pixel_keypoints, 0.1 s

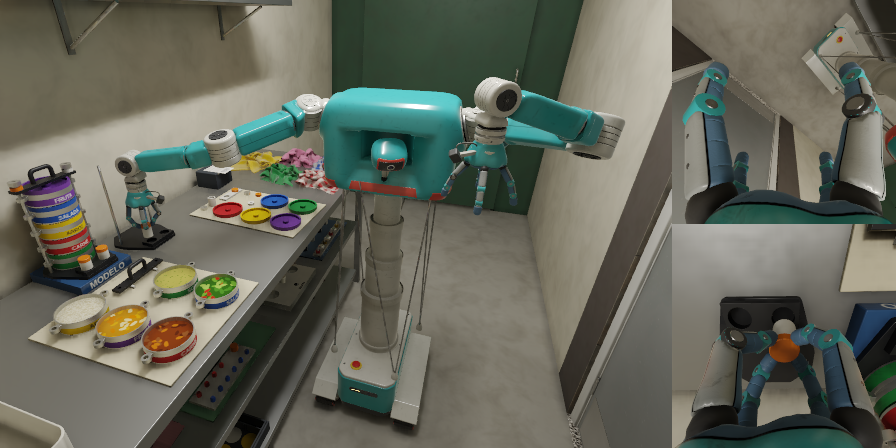R -634 1 1292, -2 88 48, -91 18 -38, 23, tips 0 -18 121, 18 0 121, 0 19 122, -18 0 122. L 318 -62 865, 0 88 48, -95 -16 29, 126, tips 0 73 123, 73 0 123, 0 -73 123, -73 0 123. Base. Camera 696, 0 -88 -47

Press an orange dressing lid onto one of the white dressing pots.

R304455502317502500308505505t500530478i460500465m500459464r540500465 L650379500 B500500500
